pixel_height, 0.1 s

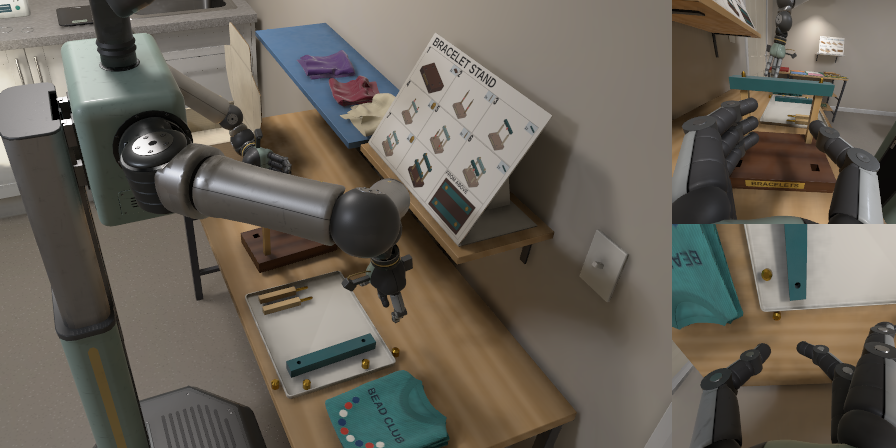R 152 971 954, 16 99 6, -40 1 92, 30, tips 0 -25 145, 23 97 134, 0 23 146, -23 102 130. L -139 950 1405, 45 0 -89, -89 0 -45, 59, tips 0 39 145, 23 -38 147, 0 -38 147, -23 -37 147. Base. Camera 1113, 2 61 79, 100 -3 0

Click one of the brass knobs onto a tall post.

R394319118501501500500t500500500i500504496m500500501r500500500 L272179163500500500501t500500500i500500500m500500500r500500500 B500500500
